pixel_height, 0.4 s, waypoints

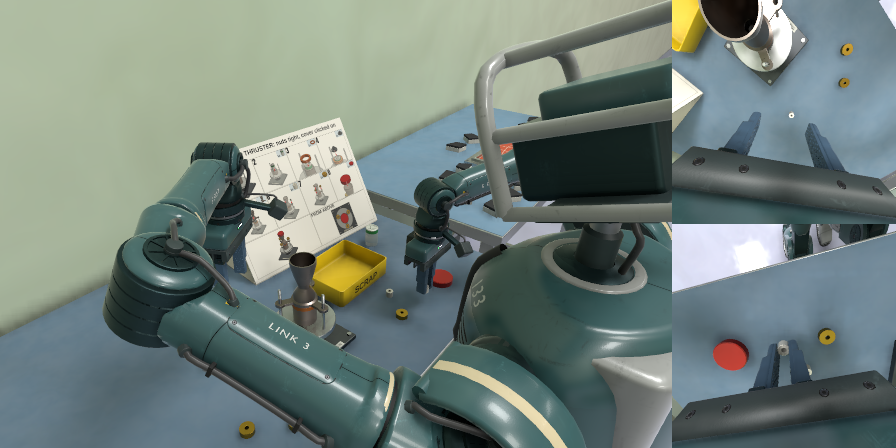R 188 623 816, 0 100 0, -64 0 -77, 14. L -175 485 653, -1 100 0, -20 0 -98, 63. Base. Camera 672, 0 50 86, 100 0 0

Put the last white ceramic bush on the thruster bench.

R424291027501500500494 L255261209499534499500 B500500500
